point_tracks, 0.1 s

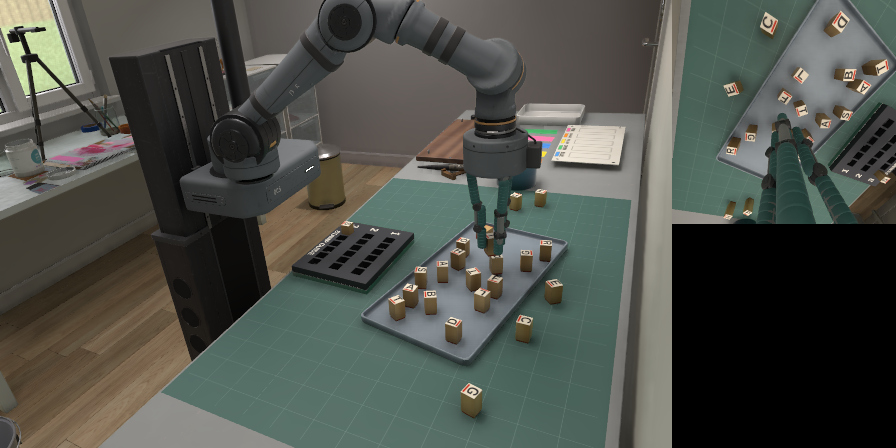R 279 31 894, 12 89 43, -79 35 -50, 24. Base. Camera 546, -11 -89 -44
0: (493.5, 177.4, 0.843)
1: (500.4, 236.3, 0.905)
2: (484.7, 245.3, 0.883)
base: (0.000, 0.000, 0.000)

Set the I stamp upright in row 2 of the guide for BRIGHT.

0: (459.6, 173.5, 0.869)
1: (467.2, 232.2, 0.928)
2: (452.9, 238.0, 0.915)
